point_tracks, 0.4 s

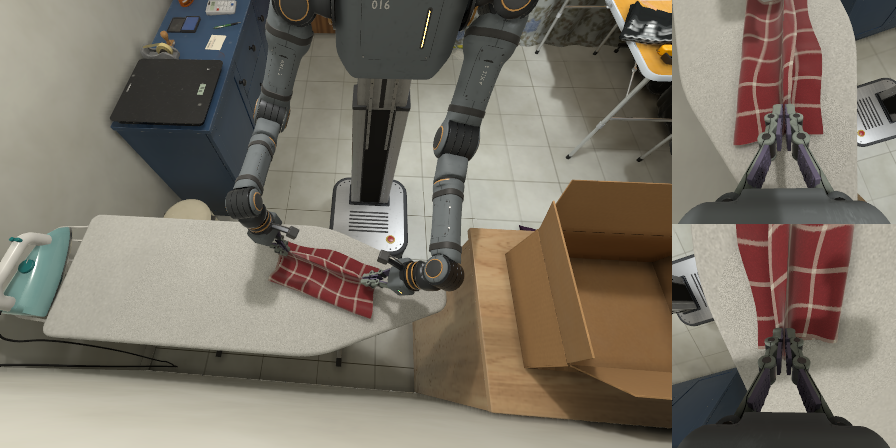R -149 71 894, 25 51 82, -37 83 -41, 2. L 88 150 845, -62 20 76, 35 -80 49, 2. Camera 1763, -3 -43 -90
0: (264.1, 226.9, 0.795)
1: (284.1, 244.8, 0.898)
2: (280.7, 251.6, 0.889)
10: (402.8, 275.7, 0.754)
11: (368.9, 275.2, 0.850)
12: (366.5, 282.5, 0.839)

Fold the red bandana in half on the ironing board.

0: (268.0, 230.1, 0.828)
1: (287.0, 246.3, 0.932)
2: (283.9, 252.8, 0.923)
10: (401.5, 281.1, 0.783)
11: (369.9, 276.8, 0.883)
12: (367.5, 283.7, 0.874)
